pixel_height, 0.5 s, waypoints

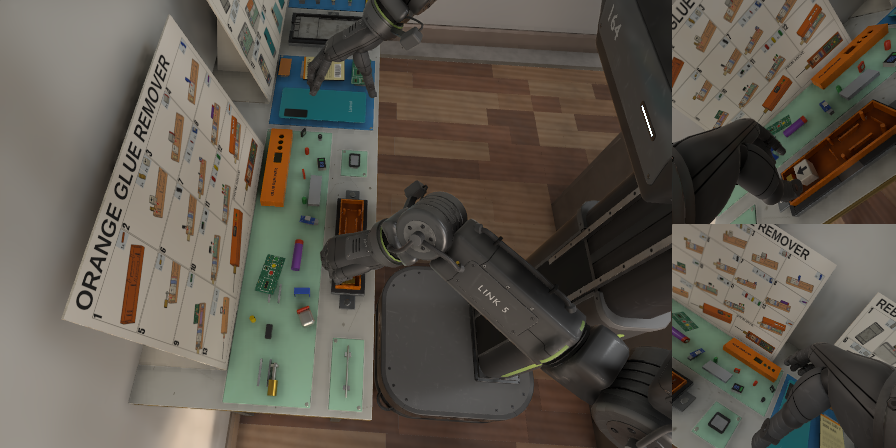R 24 543 524, -1 98 -21, -100 0 7, 81, tips 13 -10 103, 18 89 104, 3 90 105, -11 90 102, -24 88 86. L 30 641 249, -1 100 0, 100 1 -3, 23, tips 12 -17 104, 11 -68 106, 5 -37 62, -8 -34 55, -18 -33 49. Base. Camera 687, 2 89 45, 100 -2 0

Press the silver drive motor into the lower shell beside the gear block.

R342089144500500500500t500500500i500500500m500500500r500500500l500500500 L307324046500456500495t500499501i501508500m499500500r500501501l500500500 B500500500
